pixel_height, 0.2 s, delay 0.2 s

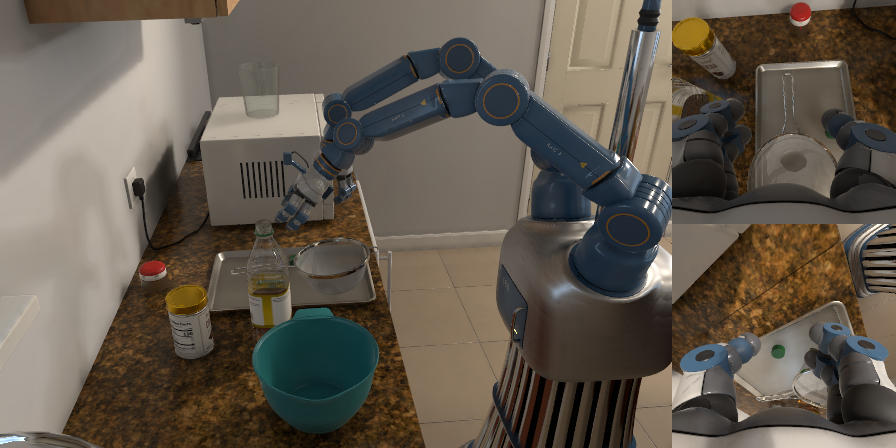R -31 613 1401, -10 99 -1, 85 9 -51, 44, tips 0 -34 116, 15 32 118, -15 33 117. L -119 553 1172, -68 73 -5, -7 0 100, 71, tips 0 48 116, 15 -46 118, -15 -46 118. Camera 770, -1 45 89, 100 2 0

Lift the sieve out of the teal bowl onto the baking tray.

done
